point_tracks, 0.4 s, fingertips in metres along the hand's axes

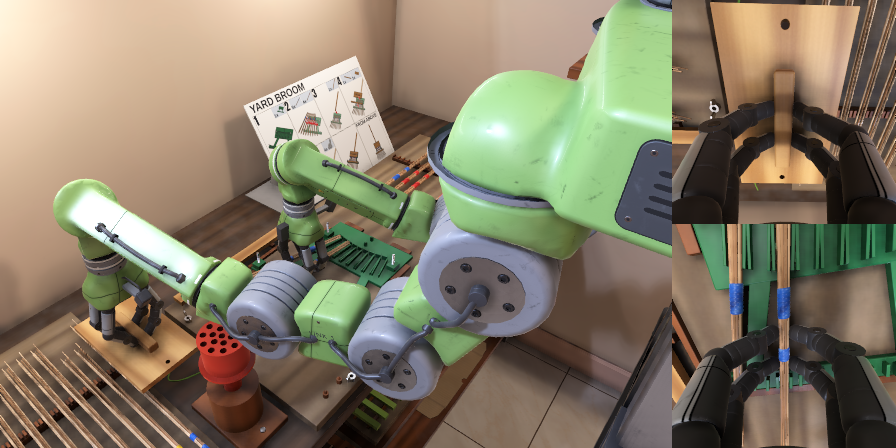R -67 91 1062, 2 79 61, 69 43 -58, 7, tips 18 -11 147, 18 12 147, -18 11 146, -18 -12 147. L -342 178 863, 2 80 60, -64 47 -61, 12, tips 18 13 146, 18 -15 146, -18 -15 146, -18 13 146. Base. Camera 748, -2 -80 -60
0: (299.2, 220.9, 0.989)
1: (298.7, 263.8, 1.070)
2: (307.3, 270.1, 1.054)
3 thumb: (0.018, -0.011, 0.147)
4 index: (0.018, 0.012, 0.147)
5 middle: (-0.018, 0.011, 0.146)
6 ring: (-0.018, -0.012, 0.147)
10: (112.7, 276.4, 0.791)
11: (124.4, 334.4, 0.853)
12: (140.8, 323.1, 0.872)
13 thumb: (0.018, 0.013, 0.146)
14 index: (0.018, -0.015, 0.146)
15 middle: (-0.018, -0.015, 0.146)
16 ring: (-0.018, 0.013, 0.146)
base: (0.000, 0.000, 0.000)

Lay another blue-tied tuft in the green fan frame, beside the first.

0: (299.0, 219.1, 0.987)
1: (298.2, 262.0, 1.069)
2: (307.4, 268.7, 1.051)
3 thumb: (0.018, -0.012, 0.147)
4 index: (0.018, 0.014, 0.147)
5 middle: (-0.018, 0.013, 0.147)
6 ring: (-0.018, -0.014, 0.147)
10: (112.7, 276.0, 0.791)
11: (127.3, 332.1, 0.856)
12: (137.9, 324.8, 0.869)
13 thumb: (0.018, -0.008, 0.135)
14 index: (0.018, 0.017, 0.129)
15 middle: (-0.018, 0.016, 0.130)
16 ring: (-0.018, -0.016, 0.129)
